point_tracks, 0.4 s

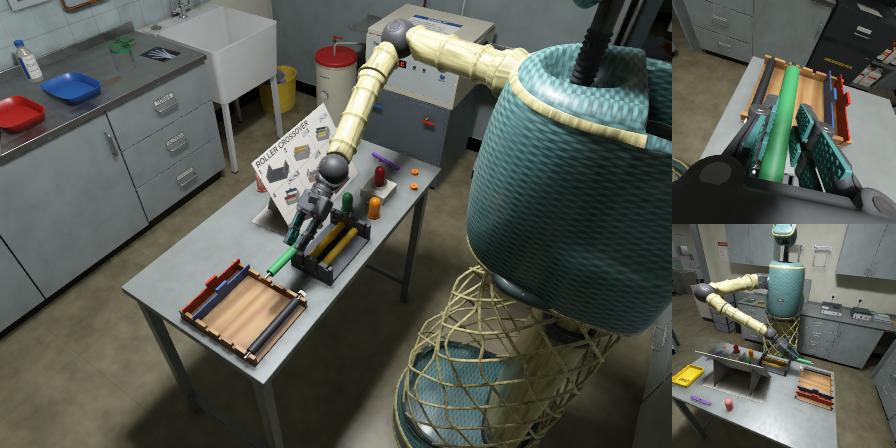R -112 50 1292, -45 89 -8, -83 -39 40, 24. Base. Camera 1105, 0 -72 -70
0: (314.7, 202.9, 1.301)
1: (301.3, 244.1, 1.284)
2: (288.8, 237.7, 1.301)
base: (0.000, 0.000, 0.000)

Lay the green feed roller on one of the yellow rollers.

0: (339.3, 185.6, 1.339)
1: (323.5, 223.8, 1.326)
2: (317.7, 221.1, 1.334)
